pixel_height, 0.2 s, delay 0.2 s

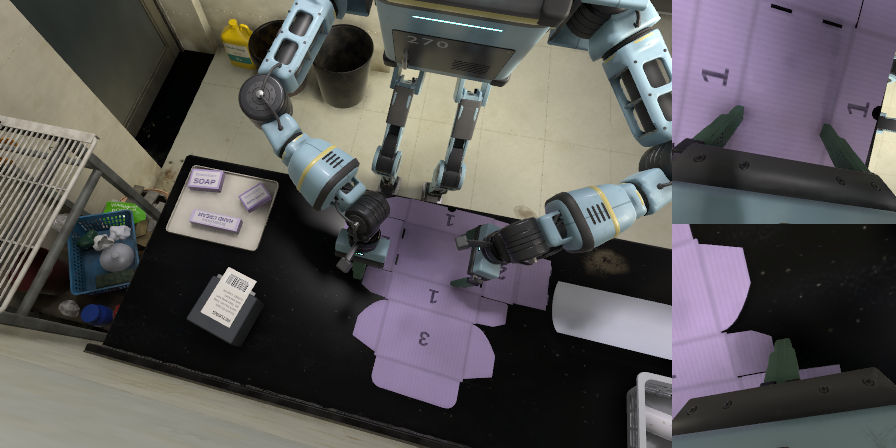R 2 926 253, -10 94 -32, -96 0 29, 0. L 246 924 279, -33 94 10, 29 0 96, 107. Base. Camera 941, -5 92 38, 100 5 0

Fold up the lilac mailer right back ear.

R363273015500500500500 L459261010500500500500 B500500500
